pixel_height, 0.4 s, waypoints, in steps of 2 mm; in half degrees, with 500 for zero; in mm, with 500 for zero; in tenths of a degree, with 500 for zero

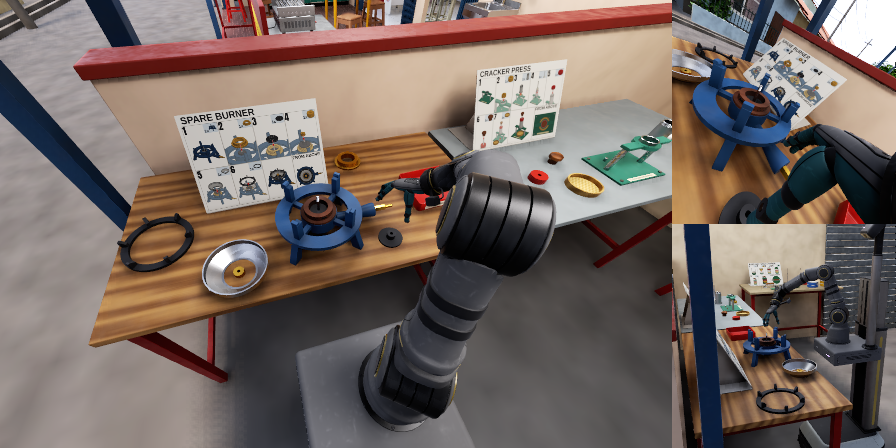R 154 504 474, -23 97 -10, -66 -7 75, 81, tips 12 -10 103, 18 89 104, 3 90 105. Base. Camera 1456, 0 77 64, 100 0 0

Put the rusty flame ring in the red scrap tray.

R370193498481550526500t500500500i500500500m500500500 B500500500
